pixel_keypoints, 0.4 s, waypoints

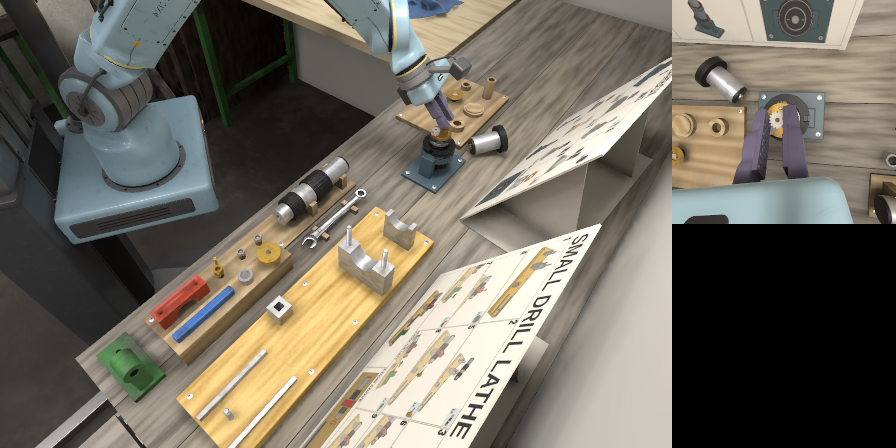R 199 -191 792, 58 71 40, -49 69 -53, 14. Base. Camera 636, -2 -62 -78

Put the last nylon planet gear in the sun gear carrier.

R577269501612344499607357503 B500500500
